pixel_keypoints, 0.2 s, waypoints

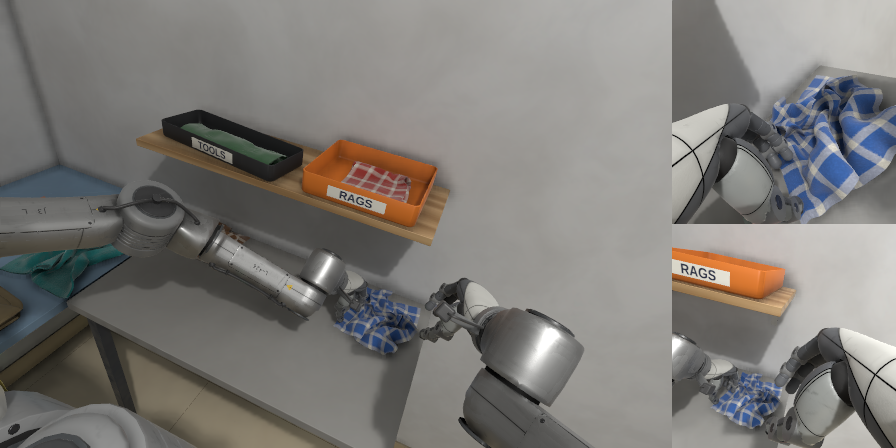R 157 158 621, -42 49 76, 46 -61 64, 36, tips 14 25 134, 24 76 135, 7 77 135, -12 77 131. L 32 223 959, -11 81 58, -62 40 -67, 42, tips 14 -21 134, 25 -80 136, 6 -79 135, -12 -80 131. Base. Camera 752, 13 -81 -57

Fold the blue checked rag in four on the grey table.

R645604500t500499500i500500500r500501500 L517582506504642508518624503t500500500i500499500m500500500r500501500
